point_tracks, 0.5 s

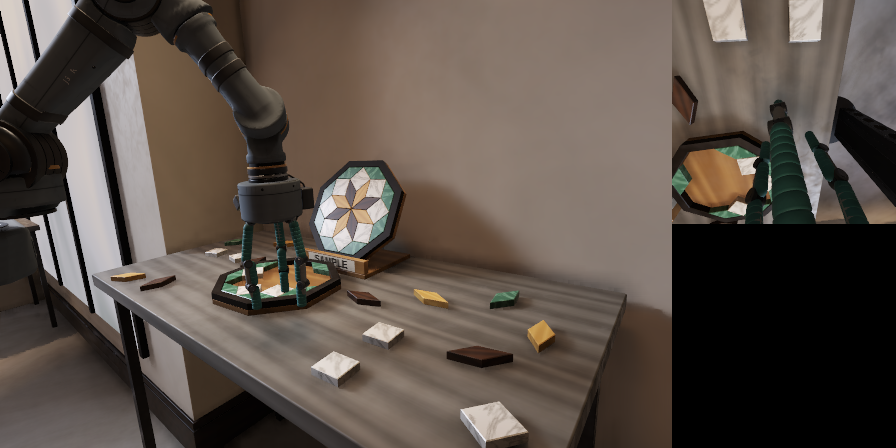R -95 123 647, 7 97 21, -1 22 -98, 71. Base. Camera 317, -6 -98 -21
0: (272.8, 226.5, 0.621)
1: (283.9, 283.9, 0.691)
2: (275.6, 305.2, 0.602)
base: (0.000, 0.000, 0.000)

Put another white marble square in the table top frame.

0: (306.4, 241.5, 0.529)
1: (318.0, 306.2, 0.598)
2: (307.3, 335.1, 0.509)
